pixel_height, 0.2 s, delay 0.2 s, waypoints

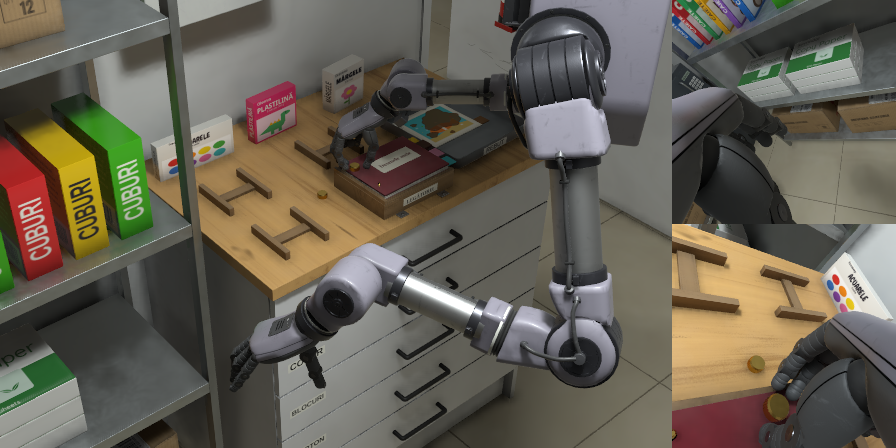R 39 1165 1804, 1 100 1, -100 1 4, 29, tips 15 24 124, 22 69 125, 5 68 125, -11 40 66, -27 38 59. L -85 1060 1061, 0 100 0, 98 0 -22, 96, tips 15 12 123, 26 -105 124, 5 -106 125, -16 -106 122, -40 -102 103. Base. Camera 1239, 0 59 81, 100 0 0

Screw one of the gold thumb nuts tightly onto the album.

R354161076499397500501t500499500i500500500m500499500r500500500l500500500 L280374179 B500500500
